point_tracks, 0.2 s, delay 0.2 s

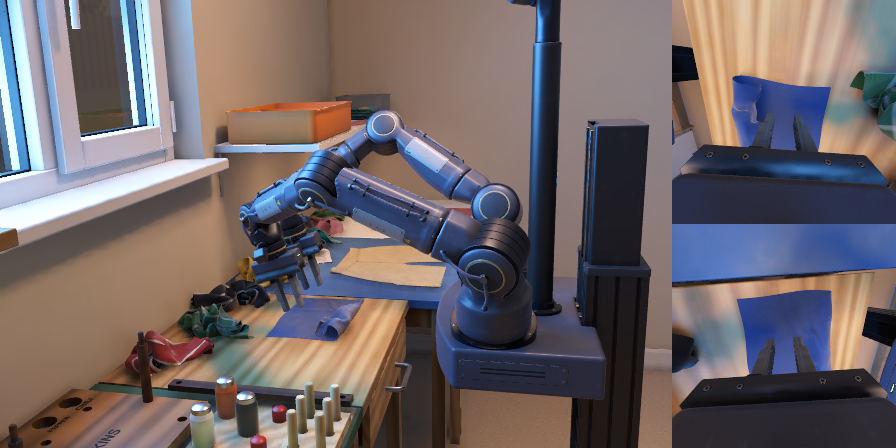R -61 149 1685, 34 93 14, 91 -28 -31, 27. L -100 186 1535, 34 93 14, -91 28 31, 27. Base. Camera 1353, -4 -97 -23
0: (294.8, 237.8, 1.668)
1: (302.9, 283.9, 1.692)
2: (319.4, 279.1, 1.677)
10: (273.7, 255.2, 1.519)
11: (282.7, 305.6, 1.542)
12: (300.8, 300.6, 1.528)
base: (0.000, 0.000, 0.000)

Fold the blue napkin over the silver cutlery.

0: (295.5, 237.9, 1.669)
1: (298.8, 284.1, 1.697)
2: (316.9, 280.8, 1.682)
10: (273.5, 255.9, 1.518)
11: (277.3, 306.4, 1.545)
12: (297.0, 303.0, 1.530)
